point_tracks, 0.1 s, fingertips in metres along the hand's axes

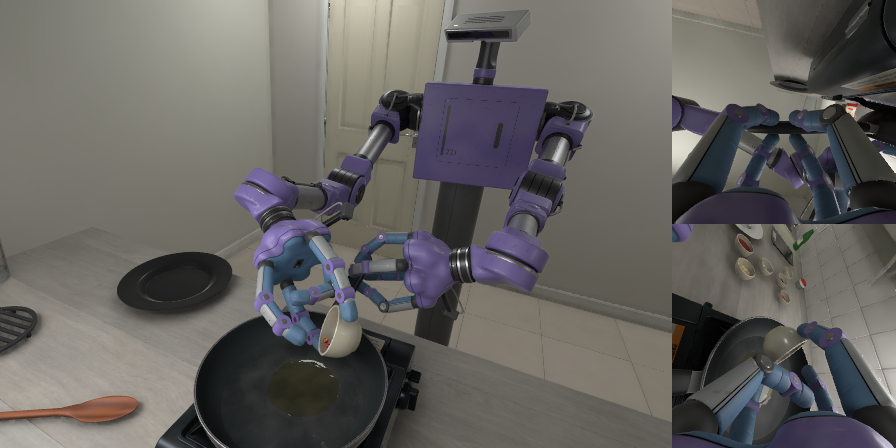R -7 138 501, 46 71 -53, -78 4 -62, 1, tips 0 34 122, 41 -1 187, 0 55 179, -40 -1 187. L 53 97 700, -82 15 55, 0 97 -26, 28, tips 0 23 178, 24 1 176, -1 -24 177, -25 -1 177. Camera 1449, 5 -91 -41
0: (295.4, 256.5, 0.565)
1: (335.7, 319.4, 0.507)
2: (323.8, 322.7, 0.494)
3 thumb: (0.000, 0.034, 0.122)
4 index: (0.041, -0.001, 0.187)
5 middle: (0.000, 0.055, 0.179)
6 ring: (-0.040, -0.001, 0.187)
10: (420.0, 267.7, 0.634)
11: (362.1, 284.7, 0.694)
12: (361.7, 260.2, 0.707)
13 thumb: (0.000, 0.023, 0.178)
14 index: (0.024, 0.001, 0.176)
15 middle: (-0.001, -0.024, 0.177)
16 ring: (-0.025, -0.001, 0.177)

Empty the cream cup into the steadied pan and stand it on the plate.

0: (291.4, 258.3, 0.563)
1: (332.5, 318.8, 0.500)
2: (319.1, 324.2, 0.491)
4 index: (0.032, -0.001, 0.185)
6 ring: (-0.030, -0.001, 0.185)
10: (420.0, 267.4, 0.634)
11: (362.1, 280.7, 0.696)
12: (361.8, 263.9, 0.704)
13 thumb: (0.000, 0.013, 0.173)
14 index: (0.018, -0.002, 0.174)
15 middle: (0.005, -0.018, 0.175)
16 ring: (-0.018, 0.007, 0.174)
